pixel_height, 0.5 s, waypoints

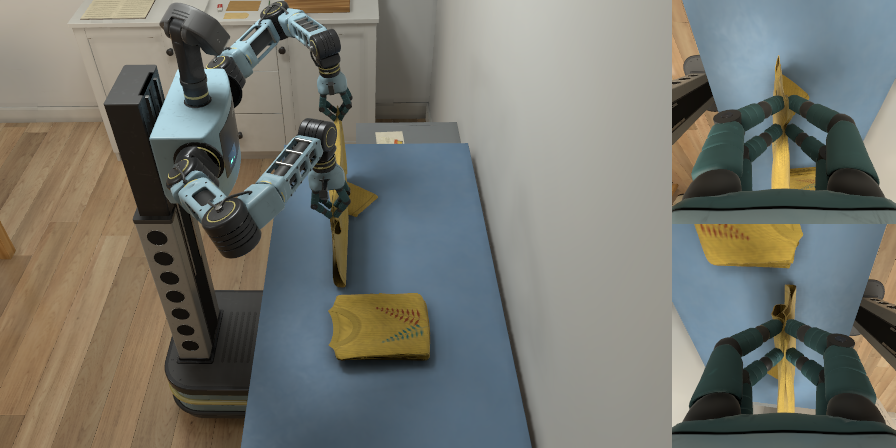R -39 1035 1155, 12 99 0, -99 12 2, 0, tips 18 -9 129, 19 7 129, -19 9 130, -19 -8 129. L -27 1035 1570, 12 99 0, 99 -12 -2, 0, tips 19 10 129, 19 -6 128, -19 -8 129, -19 9 130. Base. Camera 1290, -2 69 73, 100 3 0

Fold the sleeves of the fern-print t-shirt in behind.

R319218223500500513501t500522487i500469478m500467476r500532477 L325121223500500513499t500478488i500529479m500532477r500467476 B500500500
